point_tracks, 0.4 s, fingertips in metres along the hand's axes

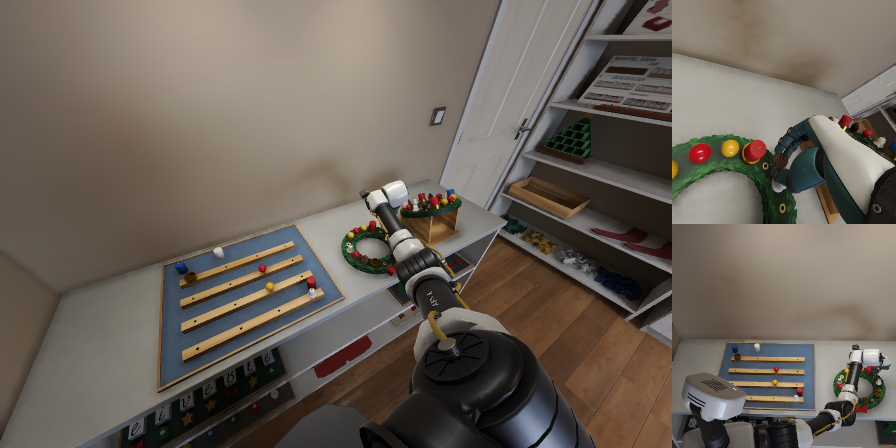R 195 -12 932, -2 78 63, 21 -61 77, 17, tips 15 29 124, 24 60 126, 6 61 125, -10 43 56, -22 42 51. Base. Camera 1473, 2 -78 -63
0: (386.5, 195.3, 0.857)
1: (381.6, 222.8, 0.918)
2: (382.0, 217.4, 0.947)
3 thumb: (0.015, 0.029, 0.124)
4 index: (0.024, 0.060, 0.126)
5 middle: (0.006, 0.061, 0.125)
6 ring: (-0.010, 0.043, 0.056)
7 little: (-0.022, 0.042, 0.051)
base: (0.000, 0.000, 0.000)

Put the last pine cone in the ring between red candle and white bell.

0: (386.2, 196.7, 0.861)
1: (381.5, 222.8, 0.928)
2: (381.7, 219.5, 0.945)
3 thumb: (0.016, 0.046, 0.119)
4 index: (0.022, 0.052, 0.123)
5 middle: (0.006, 0.053, 0.122)
7 little: (-0.021, 0.041, 0.051)
